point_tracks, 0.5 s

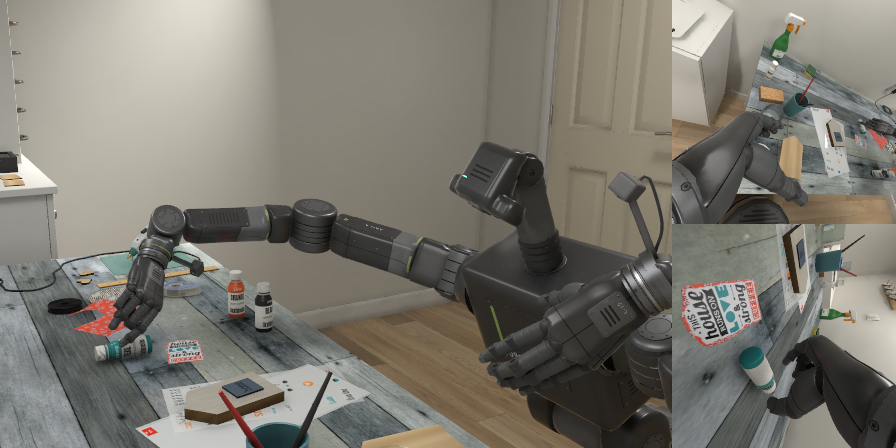R -393 197 1299, -63 77 -11, 50 30 -81, 37, tips 15 11 124, 15 82 126, 6 44 74, -10 40 66, -22 39 60. L 214 122 828, -43 28 86, 68 -52 51, 96, tips 15 12 123, 21 -106 124, 4 -106 125, -13 -107 122, -28 -104 102. Camera 1304, 1 -97 -23
0: (162.3, 279.6, 1.311)
1: (115.3, 324.5, 1.322)
2: (123.4, 337.6, 1.276)
3: (0.015, 0.011, 0.124)
4: (0.015, 0.082, 0.126)
5: (0.006, 0.044, 0.074)
6: (-0.010, 0.040, 0.066)
7: (-0.022, 0.039, 0.060)
10: (596.6, 310.7, 0.725)
11: (546.1, 299.7, 0.858)
12: (490.9, 359.1, 0.798)
13: (0.015, 0.012, 0.123)
14: (0.021, -0.106, 0.124)
15: (0.004, -0.106, 0.125)
16: (-0.013, -0.107, 0.122)
17: (-0.028, -0.104, 0.102)

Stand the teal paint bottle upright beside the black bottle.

0: (149.8, 294.6, 1.309)
1: (103.7, 340.7, 1.315)
2: (109.7, 351.6, 1.278)
3: (0.015, 0.018, 0.124)
4: (0.015, 0.072, 0.126)
7: (-0.021, 0.039, 0.059)
10: (596.4, 310.9, 0.725)
11: (545.9, 299.8, 0.858)
12: (490.7, 359.2, 0.798)
